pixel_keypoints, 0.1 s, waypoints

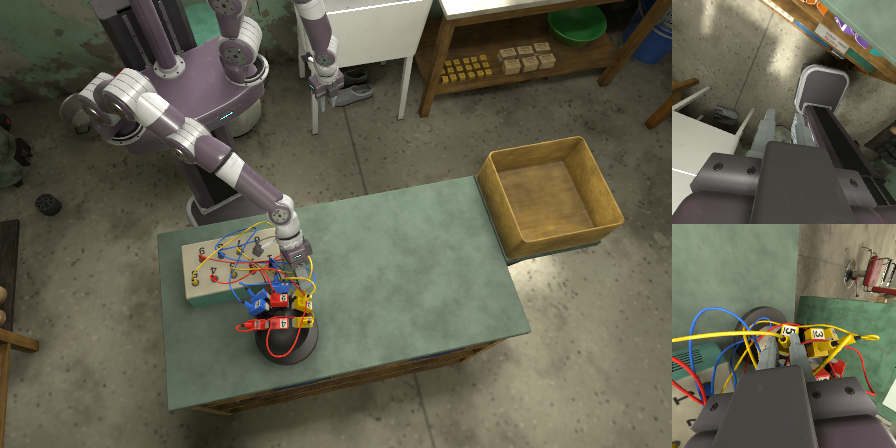R -90 158 1289, 22 87 44, 35 35 -87, 19. L -30 -376 1478, -1 41 91, -85 47 -22, 26. Base. Camera 1446, 1 -41 -91

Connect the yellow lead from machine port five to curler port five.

R455529499464579502468591497 L489280500483324500496315500 B500500500
